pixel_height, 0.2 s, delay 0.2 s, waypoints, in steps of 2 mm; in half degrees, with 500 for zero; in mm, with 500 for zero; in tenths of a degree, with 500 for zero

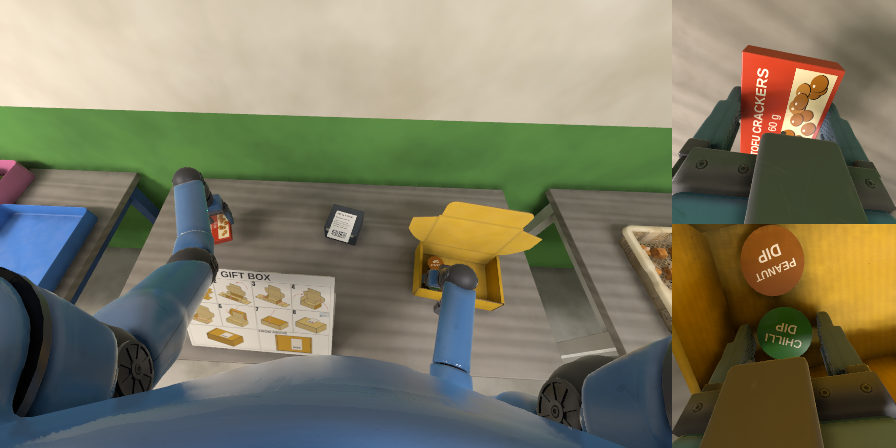R 331 865 309, 7 95 30, 98 0 -21, 68. L -417 804 504, 0 100 0, 96 0 27, 82. Base. Camera 1668, 0 85 53, 100 0 0

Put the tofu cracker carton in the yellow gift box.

R442275426501500500500 L212212447500500500498 B500500500
